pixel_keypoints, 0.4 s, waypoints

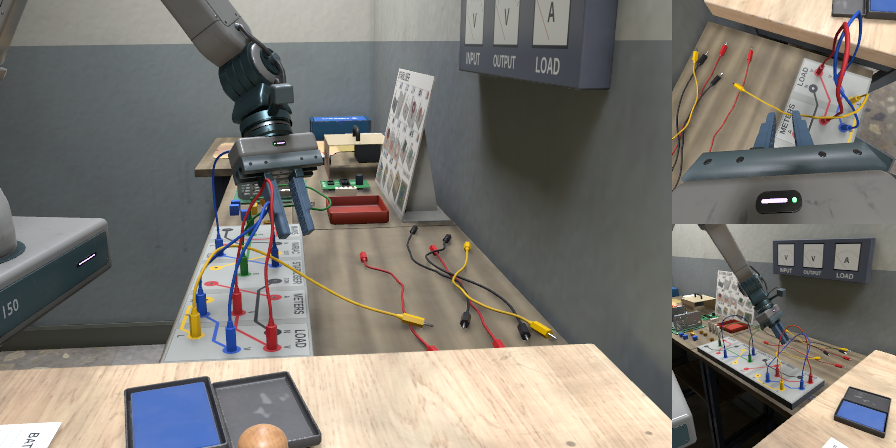R -53 3 860, 28 93 -25, -87 14 -46, 23. Base. Camera 354, -1 -96 -26

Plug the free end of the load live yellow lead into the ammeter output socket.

R479447484544548494526561478 B500500500
